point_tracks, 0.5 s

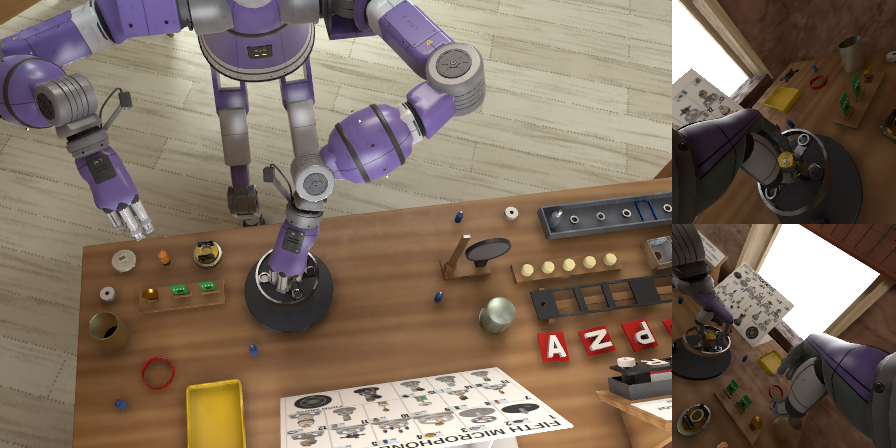R -337 -8 1014, 8 62 78, 48 66 -57, 36, tips 15 21 124, 24 72 125, 6 72 125, -10 40 66. L -93 91 1132, -2 46 89, 33 -84 44, 20, tips 16 -29 124, 24 -64 125, 6 -64 125, -10 -42 56. Base. Camera 1147, 3 -46 -89
0: (111.1, 169.9, 0.920)
1: (132.5, 207.9, 1.030)
2: (142.0, 229.5, 0.998)
3: (0.015, 0.021, 0.124)
4: (0.024, 0.072, 0.125)
5: (0.006, 0.072, 0.125)
6: (-0.010, 0.040, 0.066)
10: (282.5, 243.7, 1.026)
11: (290.2, 261.5, 1.141)
12: (282.4, 279.9, 1.124)
13: (0.016, -0.029, 0.124)
14: (0.024, -0.064, 0.125)
15: (0.006, -0.064, 0.125)
16: (-0.010, -0.042, 0.056)
base: (0.000, 0.000, 0.000)

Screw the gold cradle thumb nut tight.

0: (111.0, 169.9, 0.920)
1: (132.4, 207.8, 1.029)
2: (142.0, 229.6, 0.997)
6: (-0.010, 0.040, 0.065)
10: (283.2, 243.7, 1.026)
11: (292.6, 268.3, 1.135)
12: (280.3, 273.9, 1.129)
13: (0.015, -0.043, 0.120)
14: (0.023, -0.057, 0.123)
15: (0.006, -0.058, 0.123)
